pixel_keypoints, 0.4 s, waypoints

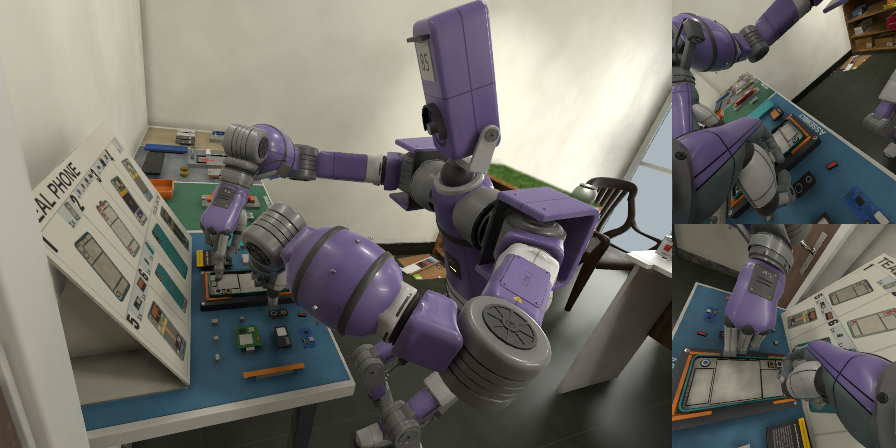R -212 61 686, -12 83 55, -27 50 -82, 0, tips 33 78 94, 29 110 121, 5 40 64, -10 37 59. L -120 138 638, -18 88 45, 19 48 -86, 4, tips 17 -33 106, 18 -60 107, 6 -43 74, -10 -40 66. Base. Camera 442, 17 -89 -42

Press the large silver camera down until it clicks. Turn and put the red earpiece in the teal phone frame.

R391468494396542493391550493t500500501i500500500m500500500r500500500 L472541503464629501464613509t500500500i500500500m500500500 B500500500
